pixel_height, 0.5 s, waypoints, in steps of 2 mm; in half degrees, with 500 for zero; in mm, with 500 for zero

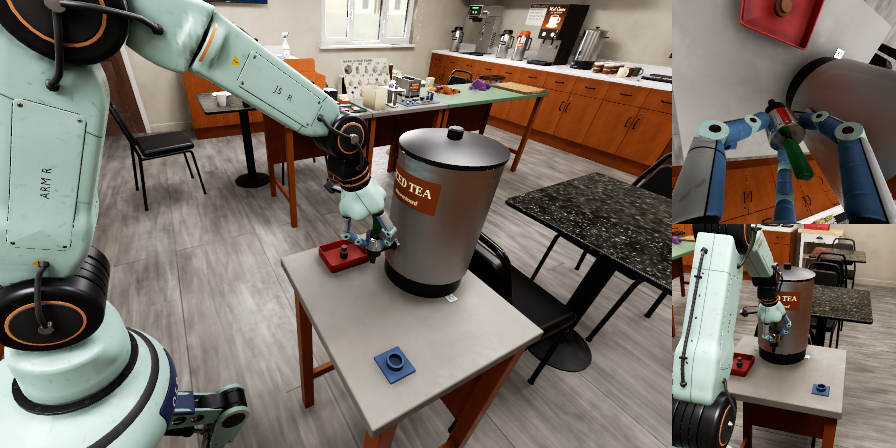R 94 402 536, 34 94 11, 91 -35 24, 37, tips 0 -27 146, 22 15 147, -23 14 146. Camera 1365, 1 57 82, 100 -3 0

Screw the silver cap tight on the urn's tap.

R374237481540609513485t500504499i491496496m505495497
